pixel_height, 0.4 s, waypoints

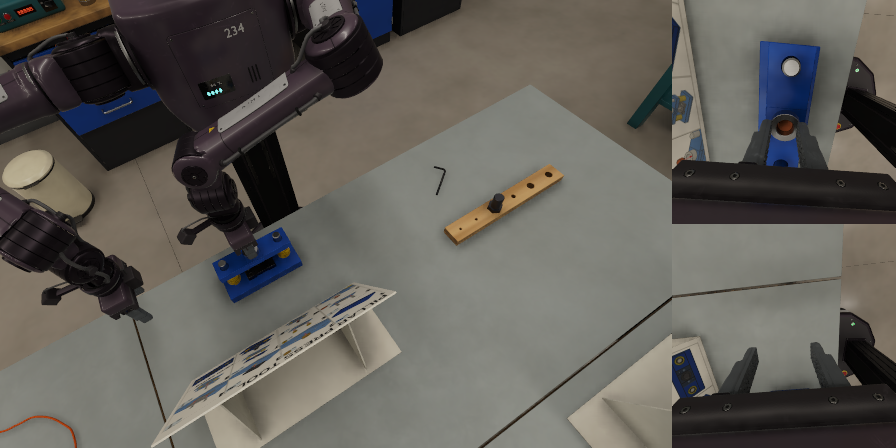R -480 734 279, 0 100 0, -50 0 86, 60. L -263 734 403, 1 100 0, -50 1 86, 28. Base. Camera 856, -7 85 53, 100 9 0

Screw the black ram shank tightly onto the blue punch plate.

R140303122500500500500 L248244132500500500516 B500500500
